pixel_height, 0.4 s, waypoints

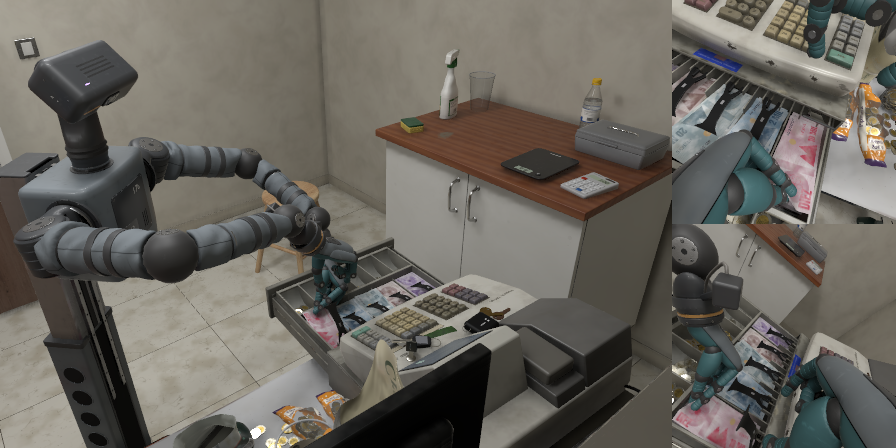R -31 694 959, 0 100 0, 84 0 55, 30, tips 15 16 124, 15 78 126, 6 43 74, -10 40 66, -21 39 60. L -78 824 1029, -49 70 -51, -87 -36 33, 0, tips 6 -44 124, 18 -44 123, 6 -46 64, -10 -43 56, -22 -42 51. Camera 922, -2 50 87, 100 4 0

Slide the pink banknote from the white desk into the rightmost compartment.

R334282228500500500501t500499500i500500500m500500500r500500500l500500499 L317312094501500501500t510484496i501510495m500501499r500500500l501501500
